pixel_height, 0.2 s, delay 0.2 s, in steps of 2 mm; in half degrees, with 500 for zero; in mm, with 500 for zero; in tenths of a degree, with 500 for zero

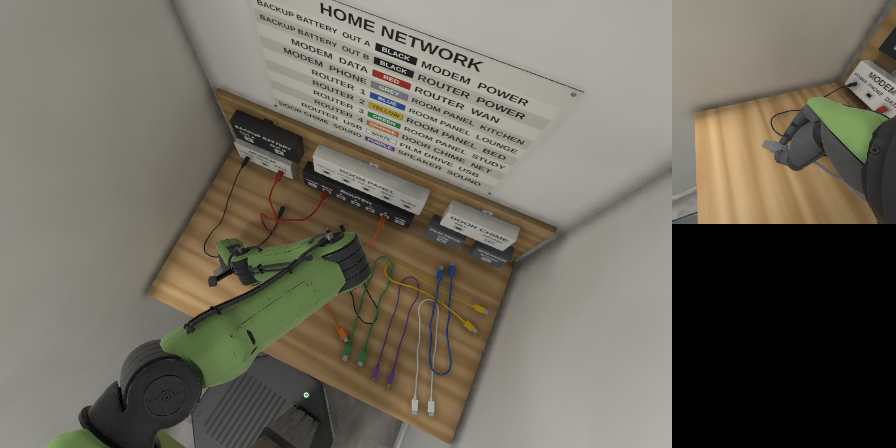R -302 1173 262, -27 92 -26, -37 15 92, 2, tips 15 35 124, 16 59 125, 7 45 62, -10 43 55. Base. Camera 2063, -1 95 31, 100 1 0

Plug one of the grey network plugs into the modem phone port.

R218232472528538481498t503525489i505474488m500500500r500499500 B500500500
